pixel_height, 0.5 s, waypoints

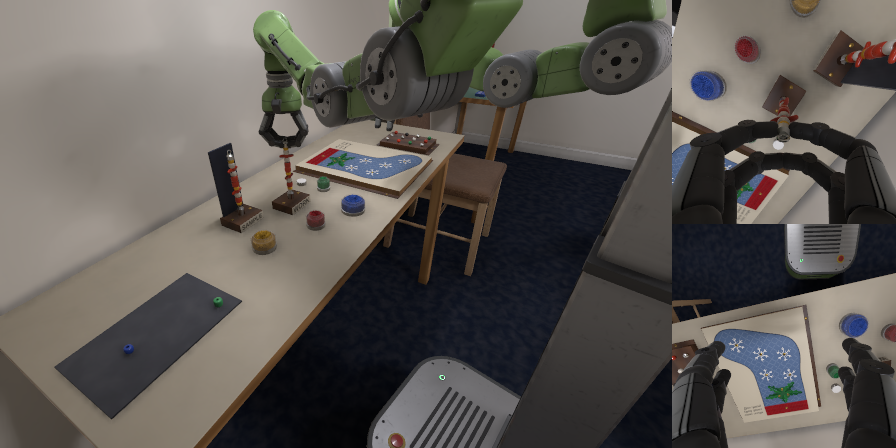R 167 288 947, 0 100 0, -67 0 -74, 126, tips 18 -74 147, 18 74 147, -18 74 147, -18 -74 147. L -134 328 858, 0 100 0, -100 0 4, 7, tips 18 11 129, 18 -12 130, -18 -5 129, -18 5 129. Base. Camera 495, -1 55 83, 100 2 0

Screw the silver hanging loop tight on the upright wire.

R399117206 L290146166500572500493t500481485i500531475m500527475r500471474 B500500500
